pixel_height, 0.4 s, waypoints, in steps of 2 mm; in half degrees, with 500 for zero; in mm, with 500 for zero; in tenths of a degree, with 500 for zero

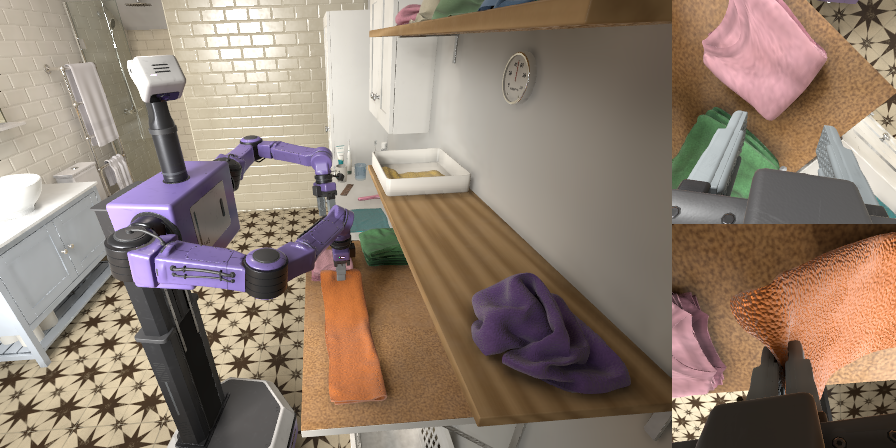R -7 676 911, -1 100 6, 10 6 -99, 9. L -54 595 1198, 6 97 -24, -55 23 81, 62. Base. Camera 1647, -2 47 88, 100 3 0

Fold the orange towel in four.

R342271511513500502498 L326213526 B500500500
